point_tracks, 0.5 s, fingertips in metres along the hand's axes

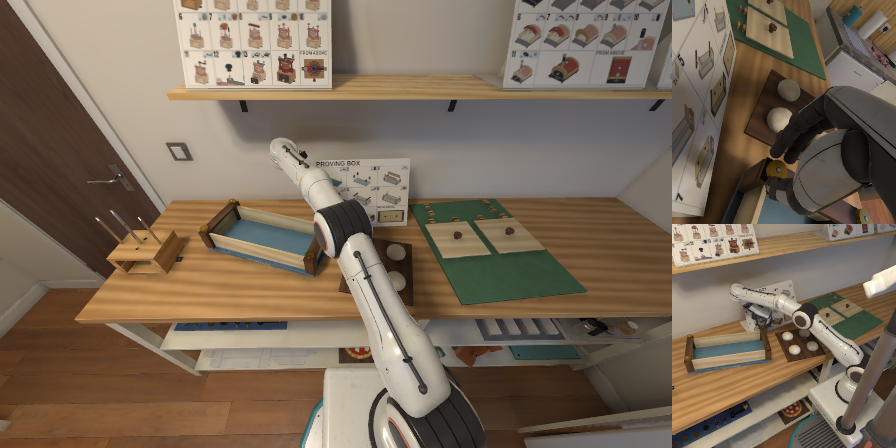R -39 -27 893, 1 72 69, 94 23 -24, 26, tips 20 43 177, 34 88 178, 9 92 177, -14 60 80, -31 59 72. Base. Head 0 44. Camera 1615, 0 -72 -70
0: (324.2, 191.6, 0.810)
1: (320.0, 214.9, 0.899)
2: (330.7, 217.4, 0.888)
3 thumb: (0.020, 0.043, 0.177)
4 index: (0.034, 0.088, 0.178)
5 middle: (0.009, 0.092, 0.177)
6 ring: (-0.014, 0.060, 0.080)
7 little: (-0.031, 0.059, 0.072)
base: (0.000, 0.000, 0.000)
head: (0.001, 0.767)

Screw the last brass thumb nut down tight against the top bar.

0: (323.9, 191.1, 0.805)
1: (319.0, 217.2, 0.882)
2: (330.7, 214.3, 0.895)
3 thumb: (0.020, 0.041, 0.177)
4 index: (0.033, 0.092, 0.178)
5 middle: (0.009, 0.091, 0.178)
6 ring: (-0.014, 0.058, 0.088)
7 little: (-0.031, 0.056, 0.079)
